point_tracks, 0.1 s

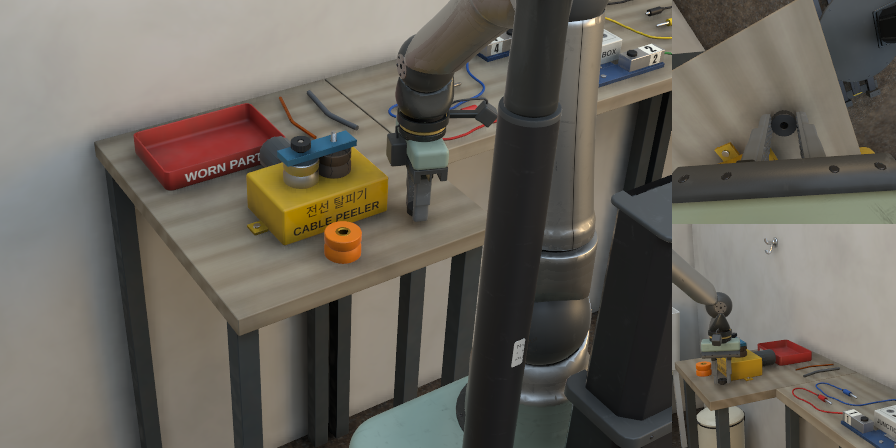R 114 -26 1574, -1 82 57, 19 57 -80, 27. Camera 911, 1 -82 -58
0: (421.1, 130.3, 1.505)
1: (412.2, 195.3, 1.593)
2: (420.3, 213.6, 1.555)

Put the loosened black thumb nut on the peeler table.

0: (420.7, 134.4, 1.507)
1: (414.0, 204.1, 1.585)
2: (417.5, 212.0, 1.569)
